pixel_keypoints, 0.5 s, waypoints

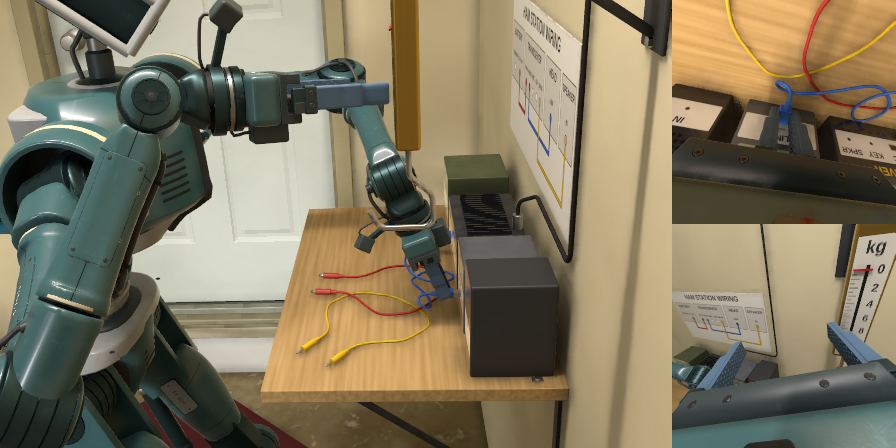R 21 -137 773, 96 -11 27, 29 21 -93, 110. L 175 105 1223, 42 84 34, 8 -41 91, 14. Base. Camera 655, -6 -91 -40

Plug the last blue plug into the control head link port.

R405312500 L586502499614589494615598504 B500500500
